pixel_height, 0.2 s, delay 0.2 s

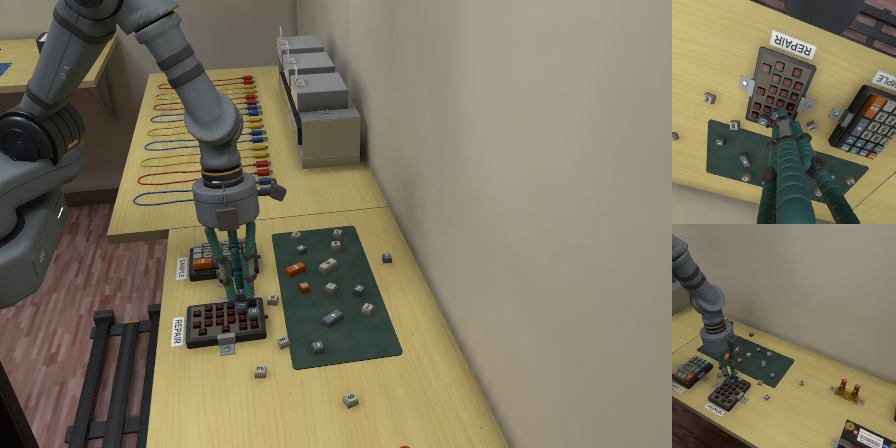R -171 635 782, 5 99 -13, -94 9 32, 20. Base. Camera 687, 0 54 84, 100 1 0

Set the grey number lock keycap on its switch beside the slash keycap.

R239291044500499500496 B500500500
